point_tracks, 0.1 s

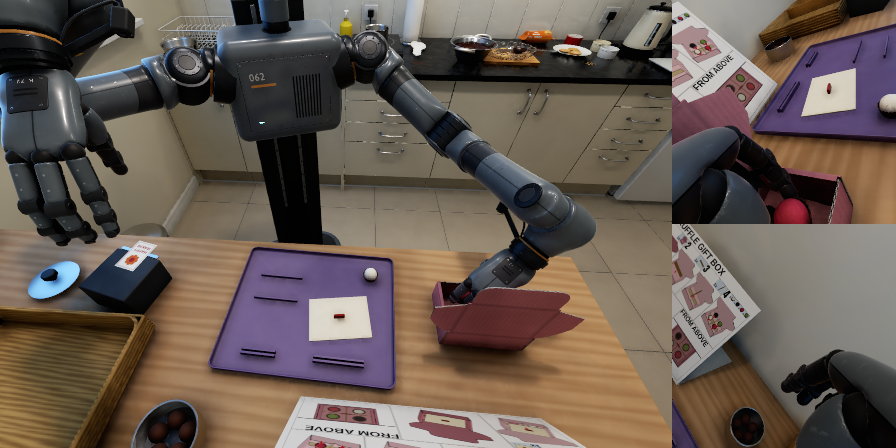R -277 -36 369, 1 69 73, 27 70 -66, 96, tips 17 -13 122, 29 106 123, 6 107 125, -18 107 121. L 264 147 624, -12 58 81, 78 -45 44, 17, tips 16 -22 123, 25 -68 125, 6 -44 68, -13 -41 60. Camera 1481, -1 -69 -73
0: (36.6, 95.3, 0.282)
1: (117.3, 165.9, 0.408)
2: (95.6, 227.0, 0.331)
3: (0.017, -0.013, 0.122)
4: (0.029, 0.106, 0.123)
5: (0.006, 0.107, 0.125)
6: (-0.018, 0.107, 0.121)
10: (495.3, 267.6, 0.527)
11: (468.8, 289.5, 0.632)
12: (458.2, 299.5, 0.616)
13: (0.016, -0.022, 0.123)
14: (0.025, -0.068, 0.125)
15: (0.006, -0.044, 0.068)
16: (-0.013, -0.041, 0.060)

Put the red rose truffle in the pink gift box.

0: (36.6, 95.4, 0.282)
1: (117.3, 166.0, 0.408)
2: (95.6, 227.0, 0.331)
10: (490.6, 274.5, 0.542)
11: (463.6, 296.8, 0.644)
12: (457.3, 302.7, 0.634)
13: (0.017, -0.028, 0.123)
14: (0.025, -0.062, 0.124)
